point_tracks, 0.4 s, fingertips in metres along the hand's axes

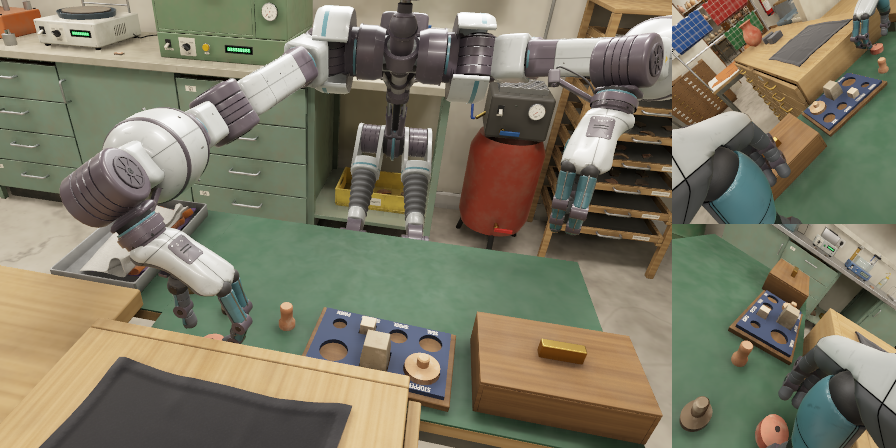R -191 153 727, -3 85 53, 94 20 -28, 55, tips 21 20 153, 30 96 154, 6 96 154. L 379 -19 786, -2 85 52, 47 -45 76, 49, tips 21 -23 153, 30 -93 155, 6 -93 155. Camera 576, 3 -85 -53
0: (200.4, 260.2, 0.663)
1: (189.2, 316.9, 0.737)
2: (232.0, 329.9, 0.716)
3 thumb: (0.021, 0.020, 0.153)
4 index: (0.030, 0.096, 0.154)
5 middle: (0.006, 0.096, 0.154)
10: (585.9, 143.4, 0.723)
11: (566.6, 202.7, 0.812)
12: (562.1, 221.0, 0.760)
13 thumb: (0.021, -0.023, 0.153)
14 index: (0.030, -0.093, 0.155)
15 middle: (0.006, -0.093, 0.155)

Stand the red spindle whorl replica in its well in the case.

0: (200.4, 265.4, 0.667)
1: (189.1, 321.4, 0.741)
2: (231.6, 334.6, 0.720)
4 index: (0.029, 0.096, 0.154)
10: (586.0, 143.4, 0.723)
11: (566.7, 202.7, 0.812)
12: (562.2, 221.1, 0.760)
